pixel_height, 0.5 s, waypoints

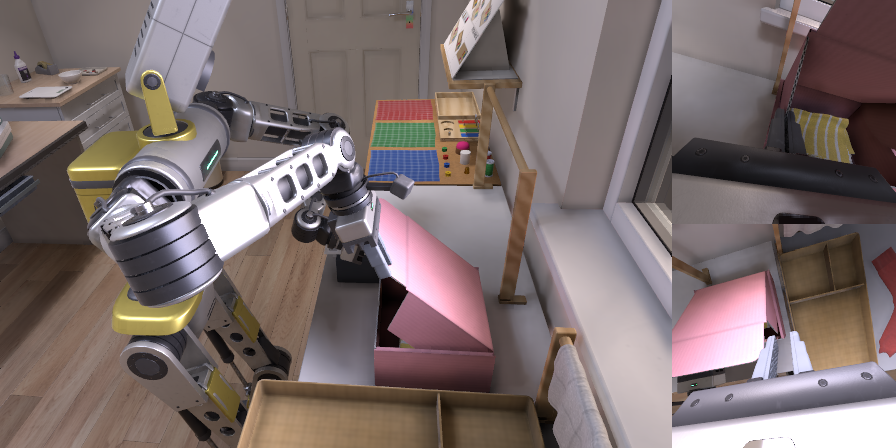R 46 483 610, 36 93 -5, -13 0 -99, 19. L 95 655 871, 94 33 -10, -9 -3 -100, 2. Base. Camera 810, -3 55 83, 100 6 0

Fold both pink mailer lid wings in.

R381243327502500512500 L394255143500501495501 B500500500
